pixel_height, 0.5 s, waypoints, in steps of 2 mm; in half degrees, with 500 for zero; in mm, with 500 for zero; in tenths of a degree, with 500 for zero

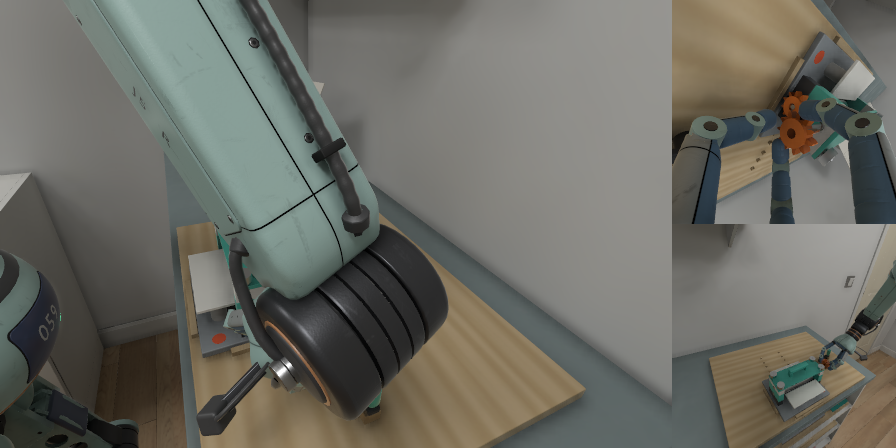R -57 313 294, -27 73 63, -29 -68 67, 29, tips 0 -16 144, 24 10 147, -23 9 146. Base. Camera 1237, 1 49 87, 100 -3 0

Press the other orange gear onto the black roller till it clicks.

R277332461500500500484t500500499i491499498m509500497 B500500500
